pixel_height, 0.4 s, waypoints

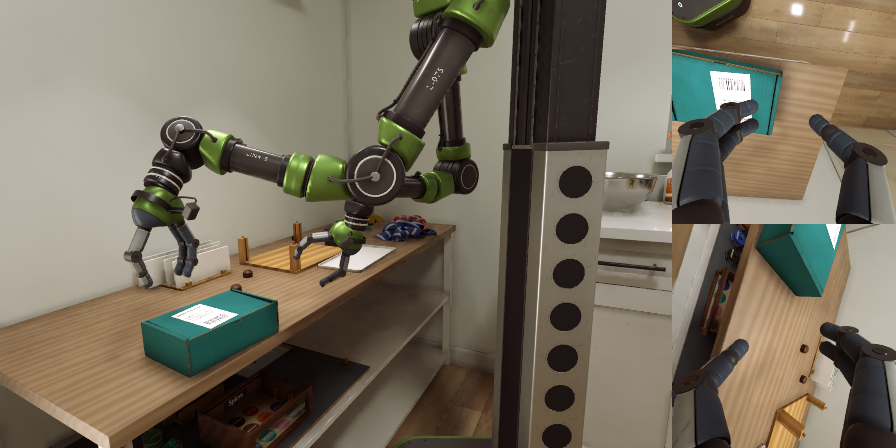R -69 293 1001, -78 63 -4, -63 -78 -4, 79, tips 0 -49 145, 12 47 147, -12 47 147. L -306 210 704, 0 100 0, -50 0 -86, 56, tips 0 37 145, 12 -36 147, -12 -36 146. Base. Camera 407, -1 18 98, 100 3 0

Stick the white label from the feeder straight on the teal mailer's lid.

done
